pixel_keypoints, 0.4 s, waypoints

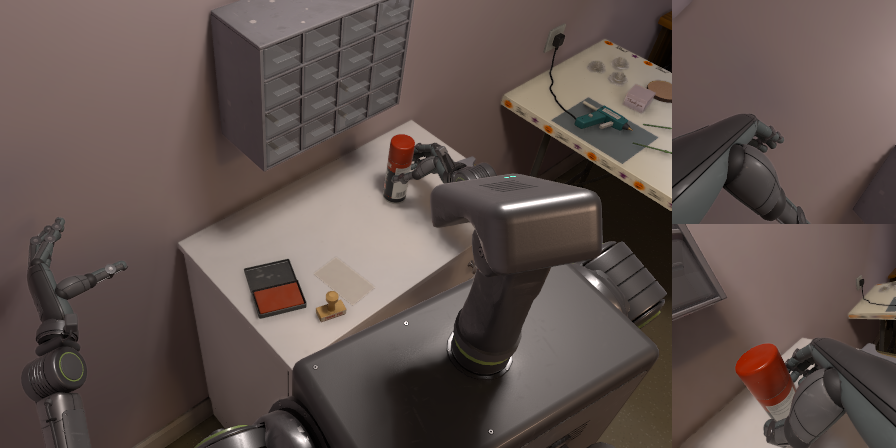R 167 -141 1669, -79 19 58, 33 -67 66, 69, tips 18 14 148, 25 102 149, 5 101 149, -15 100 145, -33 101 130. L -450 42 1206, 41 -58 70, 84 54 -3, 114, tips 18 13 147, 25 -124 148, 5 -124 149, -15 -125 145, -33 -123 122. Camera 1209, 5 -69 -73

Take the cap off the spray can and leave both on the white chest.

R604398502559427508565404497t500513500i500485500m500496500r500485500l500487500 L206597499283563499223503499
